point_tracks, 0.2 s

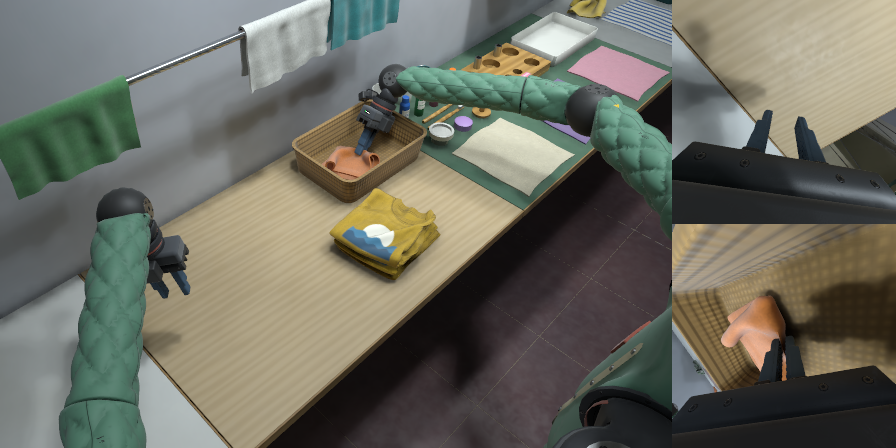R 69 -204 1596, -43 86 28, 56 1 83, 7. L -308 125 1098, 19 68 71, 98 -17 -11, 33. Base. Camera 1027, 2 -70 -71
0: (379.2, 110.1, 1.562)
1: (357.3, 149.2, 1.585)
2: (362.4, 150.3, 1.607)
10: (146.9, 247.5, 1.012)
11: (186.7, 286.1, 1.095)
12: (160.5, 290.3, 1.100)
base: (0.000, 0.000, 0.000)

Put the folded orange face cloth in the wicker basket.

0: (379.5, 110.7, 1.565)
1: (355.0, 149.0, 1.577)
2: (365.3, 151.2, 1.622)
10: (146.7, 247.6, 1.012)
11: (186.6, 286.2, 1.095)
12: (160.4, 290.4, 1.100)
